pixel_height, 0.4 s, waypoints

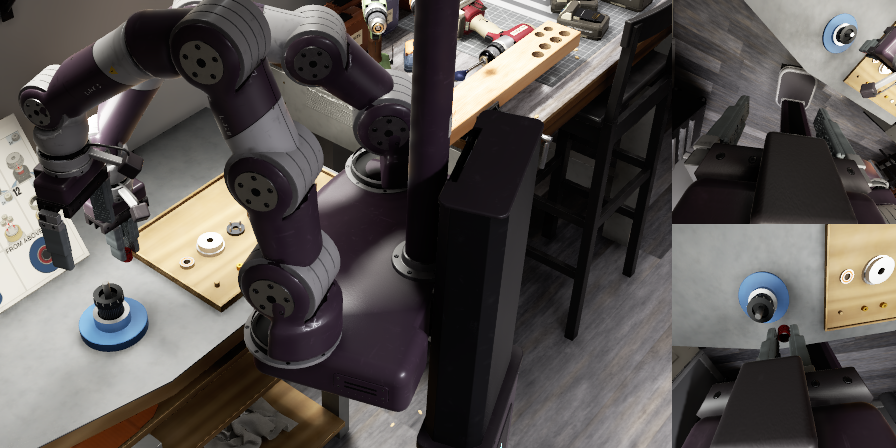R -369 1141 1306, 1 100 0, 65 -1 76, 18. L -355 910 1067, 0 100 0, 36 0 93, 94. Base. Camera 1309, -1 64 77, 100 1 0

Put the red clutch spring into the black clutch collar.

R103258161500500501482 L083235399 B500500500
